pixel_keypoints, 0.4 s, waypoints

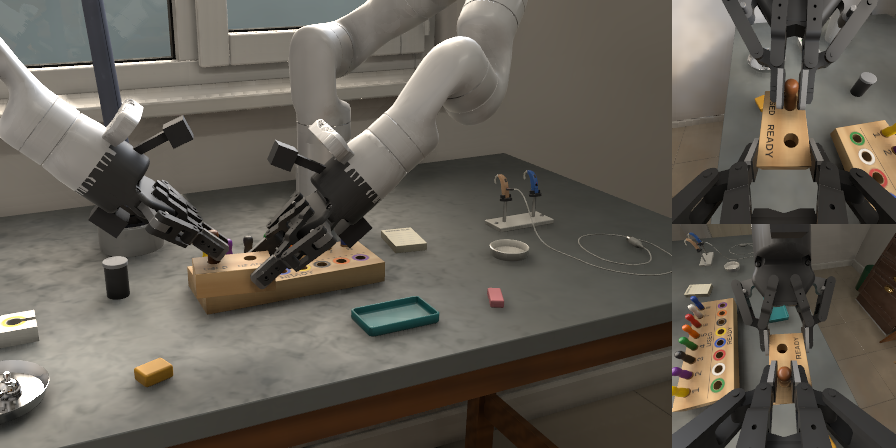R -148 17 892, 75 56 34, 18 33 -93, 15. L -82 43 911, -74 67 4, -24 -33 91, 49. Camera 457, 0 -94 -34

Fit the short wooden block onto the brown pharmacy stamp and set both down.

R281421498368503509370528487 L506458502427547497435576507
